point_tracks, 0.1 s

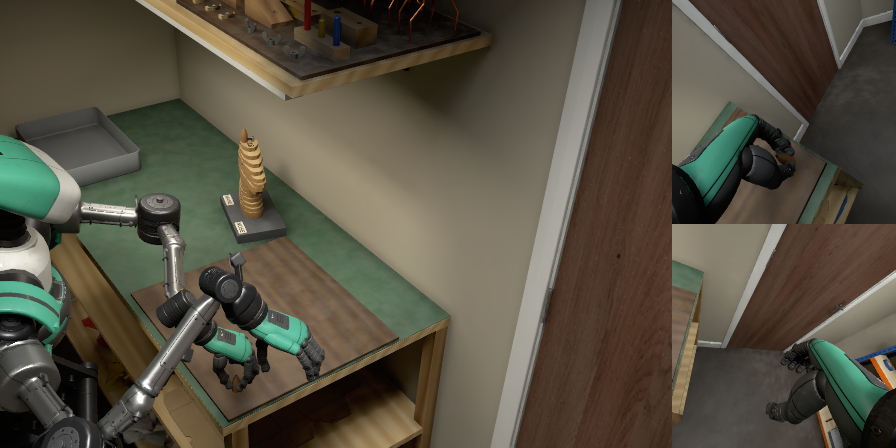R -85 249 1365, -2 83 56, 100 -1 5, 61, tips 15 9 124, 21 85 126, 4 85 125, -12 86 122, -28 88 109. L -207 331 1605, -2 83 56, -100 3 -9, 8, tips 15 -33 124, 24 -53 125, 6 -59 125, -9 -41 57, -22 -41 51. Base. Camera 1248, 3 -83 -56
0: (285.7, 312.2, 1.298)
1: (263.5, 364.5, 1.363)
2: (309.7, 363.7, 1.367)
3: (0.015, 0.009, 0.124)
4: (0.021, 0.085, 0.126)
5: (0.004, 0.085, 0.125)
6: (-0.012, 0.086, 0.122)
7: (-0.028, 0.088, 0.109)
10: (232.4, 339.3, 1.538)
11: (228.4, 382.8, 1.604)
12: (242.2, 382.2, 1.606)
13: (0.015, -0.033, 0.124)
14: (0.024, -0.053, 0.125)
15: (0.006, -0.059, 0.125)
16: (-0.009, -0.041, 0.057)
17: (-0.022, -0.041, 0.051)
base: (0.000, 0.000, 0.000)

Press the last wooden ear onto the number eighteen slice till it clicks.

0: (285.7, 312.1, 1.298)
1: (263.3, 364.4, 1.363)
2: (309.9, 363.6, 1.368)
3: (0.015, 0.008, 0.124)
10: (232.7, 335.8, 1.540)
11: (230.7, 379.3, 1.606)
12: (240.4, 378.8, 1.608)
13: (0.016, -0.044, 0.120)
14: (0.023, -0.049, 0.123)
15: (0.006, -0.052, 0.122)
16: (-0.010, -0.042, 0.056)
17: (-0.021, -0.041, 0.051)
